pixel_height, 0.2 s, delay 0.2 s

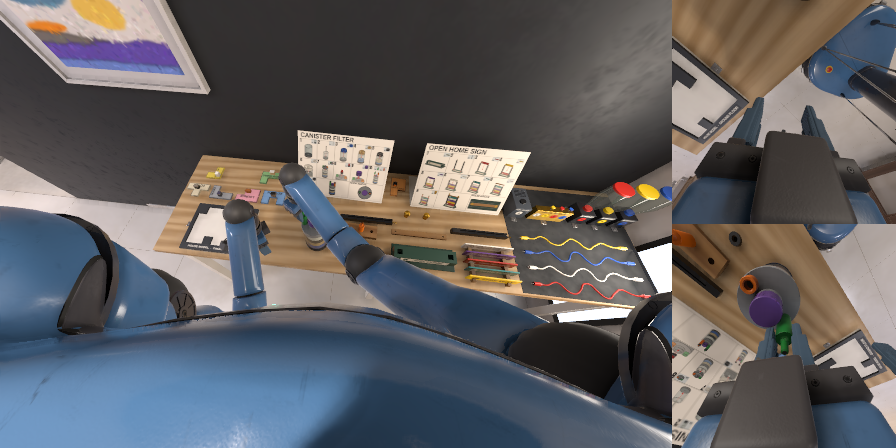R -122 723 411, 0 100 0, -64 0 -77, 23. L -261 746 304, 0 100 0, 52 0 -86, 56. Base. Camera 947, 0 89 46, 100 0 0

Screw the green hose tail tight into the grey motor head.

R302214225500500500515 L262243201 B500500500
